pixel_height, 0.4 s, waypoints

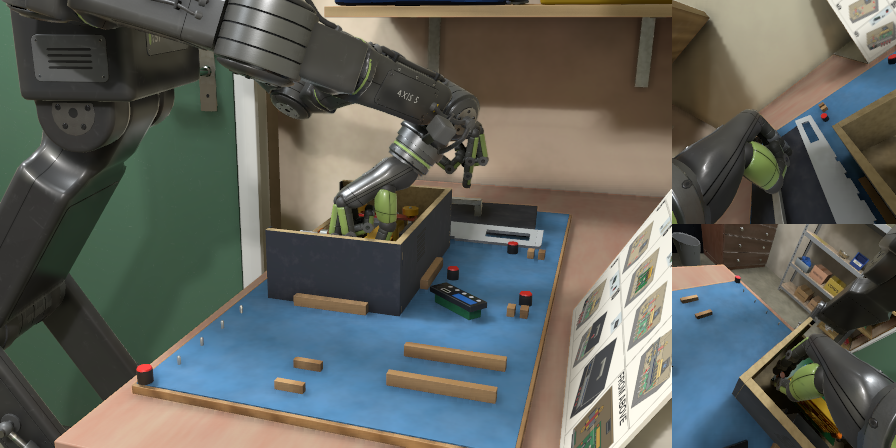R 35 324 907, -1 99 -17, -100 -1 2, 4, tips 14 38 125, 25 54 126, 7 59 126, -10 41 60, -21 41 55. L 213 289 1200, 19 98 -9, -93 21 31, 0, tips 21 -44 81, 17 -48 125, 6 -44 75, -10 -40 66, -22 -38 60. Base. Camera 390, 0 29 96, 100 1 0

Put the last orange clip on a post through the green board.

R363260066500500500515t501494500i500513500m500507499r500500502l500499502 L415169125488500495500t500500500i500500500m500500500r500500500l500500500 B500500500
